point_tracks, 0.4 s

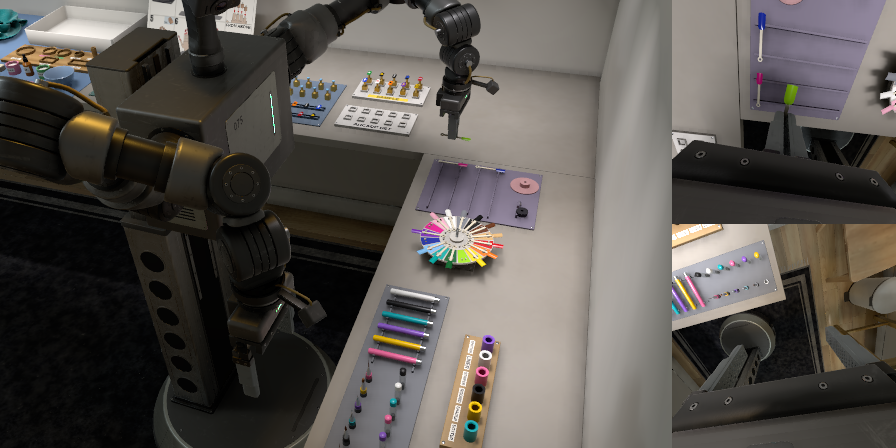R -94 187 943, 3 77 63, -34 60 -72, 110. L 294 -229 1664, 4 77 63, -40 59 -70, 4. Base. Camera 1023, -3 -77 -63
0: (259.9, 295.0, 0.868)
1: (286.9, 322.0, 0.990)
2: (248.8, 390.1, 0.897)
10: (455.5, 89.1, 1.588)
11: (450.6, 134.5, 1.656)
12: (453.2, 129.8, 1.672)
base: (0.000, 0.000, 0.000)

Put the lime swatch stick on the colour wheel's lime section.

0: (260.1, 295.3, 0.867)
1: (287.2, 322.3, 0.990)
2: (249.1, 390.4, 0.896)
10: (460.6, 104.3, 1.489)
11: (453.6, 151.2, 1.559)
12: (458.9, 147.4, 1.571)
